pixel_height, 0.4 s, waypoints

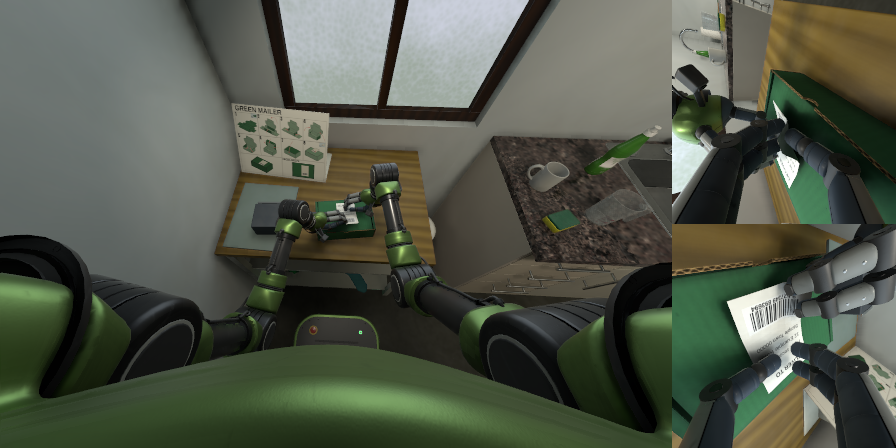R 57 771 480, -66 75 8, -74 -66 9, 10, tips 0 -12 143, 12 16 146, -12 16 146. L 23 763 417, 82 47 32, -44 88 -17, 0, tips 0 9 146, 12 -8 147, -12 -7 147. Base. Camera 864, 0 88 47, 100 0 0

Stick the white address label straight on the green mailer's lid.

R349207089500500500514t500486504i500500500m500500500 L342218111t500501500i500499500m500499500 B499499500
